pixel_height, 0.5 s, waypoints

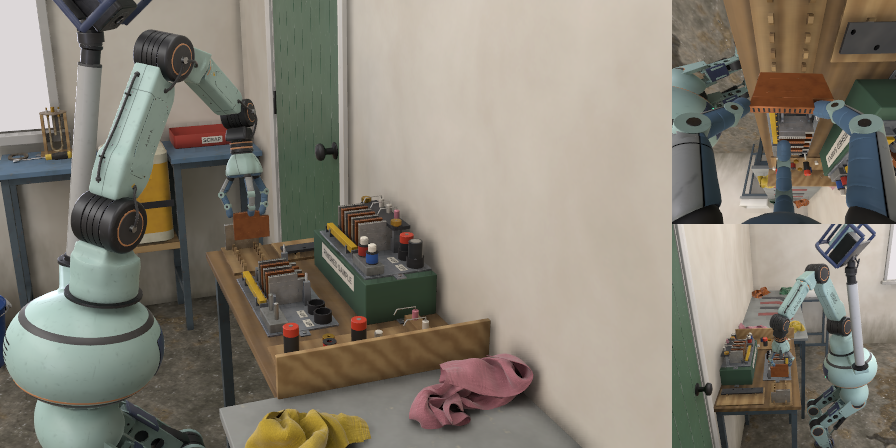R -236 625 1915, 9 96 -26, 97 -14 -18, 68, tips 0 -49 147, 37 23 147, -28 16 145. Base. Camera 782, 0 33 94, 100 1 0

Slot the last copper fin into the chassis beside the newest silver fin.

R267220168499499500484t500508499i493491498m501500500 B500500500
